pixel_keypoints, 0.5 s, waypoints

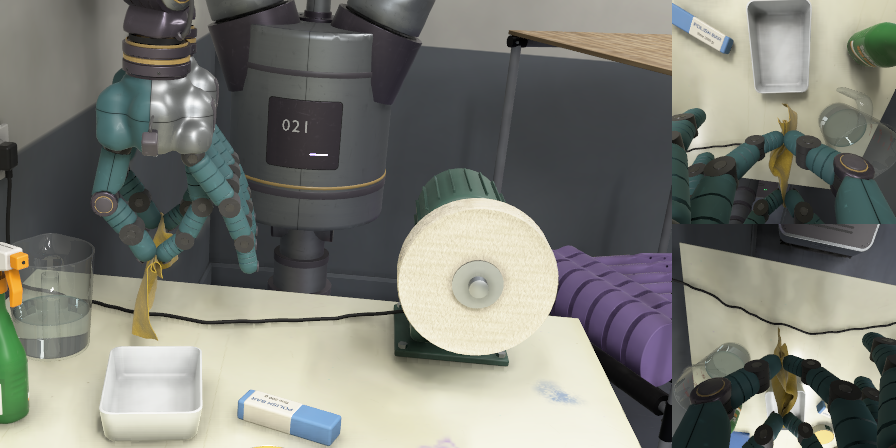R -256 -17 1311, -7 96 27, 99 3 14, 0, tips 0 -18 232, 37 125 232, 0 9 235, -37 125 232. L -243 26 1190, -8 93 37, -99 -3 -14, 0, tips 0 14 232, 37 -124 232, 0 -12 235, -37 -124 232. Camera 1406, 8 -94 -33

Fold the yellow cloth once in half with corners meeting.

R330362501t500521490i500500500m500466482r500500500 L322401499313527499331527500t500479489i500500500m500533483r500500500
